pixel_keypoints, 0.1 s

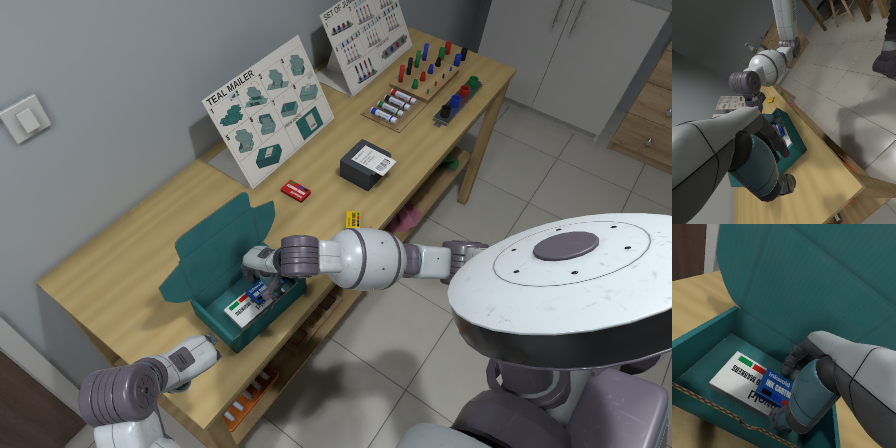R -183 156 1268, -3 62 78, -73 -55 40, 60, tips 21 17 153, 30 98 155, 6 98 154. L -283 285 975, -27 39 88, -68 57 -46, 30, tips 21 -33 153, 30 -83 154, 5 -83 154. Base. Camera 1920, 2 -62 -79

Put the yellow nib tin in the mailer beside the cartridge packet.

R423548496t500500500i500501500m500500500 Lt500500500i500499500m501499500 B500500500
